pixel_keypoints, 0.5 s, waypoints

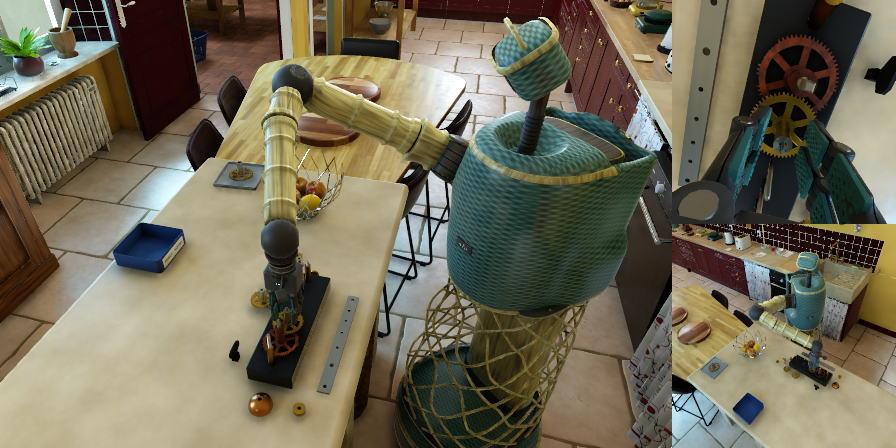R -124 217 1238, 0 80 60, -97 -15 20, 37. Base. Camera 1037, 0 -79 -61

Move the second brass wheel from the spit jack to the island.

R447575499454629502446626496 B500500500
